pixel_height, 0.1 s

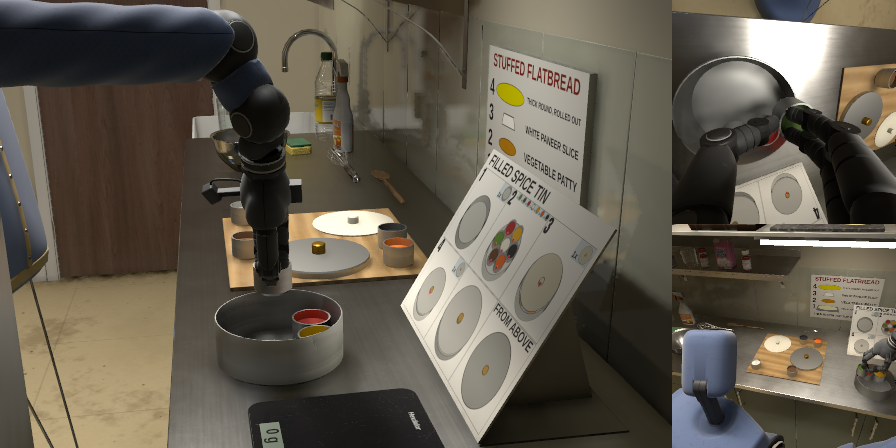R -101 431 1151, -1 93 37, -3 -37 93, 6, tips 0 -17 176, 15 11 178, -15 11 178. Base. Camera 560, 0 30 95, 100 1 0

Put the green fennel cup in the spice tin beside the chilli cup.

R271269124499499500494t500512495i500492497m500492497 B500500500
